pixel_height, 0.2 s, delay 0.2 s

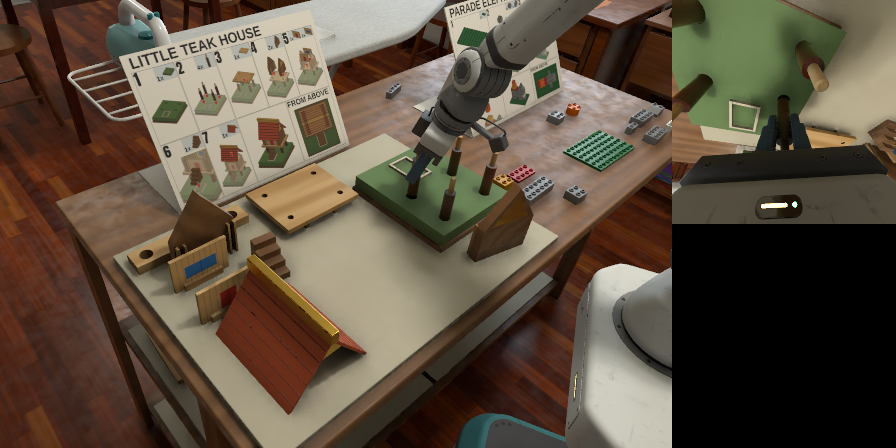R 173 548 783, -30 94 15, -43 0 -90, 19. Base. Camera 651, 3 66 75, 100 -5 0

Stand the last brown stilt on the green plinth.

R414173101499500500481 B500500500
